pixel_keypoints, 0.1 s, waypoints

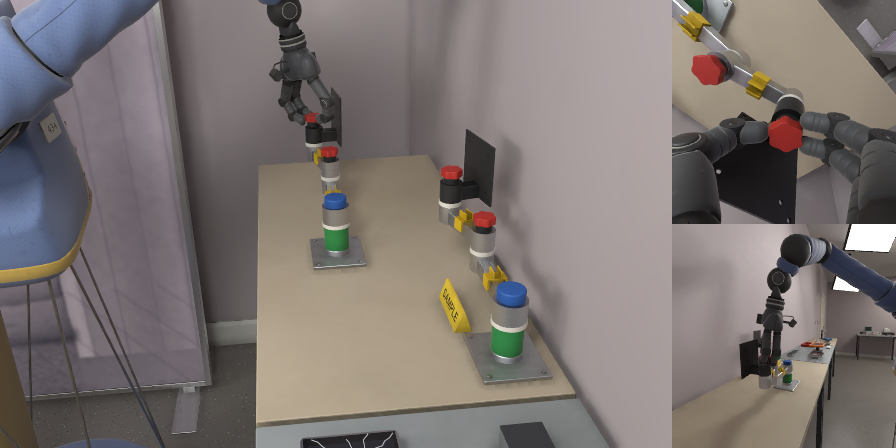R -52 -242 1647, 24 87 43, -67 -18 72, 32, tips 0 -28 158, 15 26 160, -15 28 160. Base. Camera 712, -3 -90 -44

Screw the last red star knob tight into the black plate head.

R464273500478349502476343498t500507497i500495497m500494497 B501500500
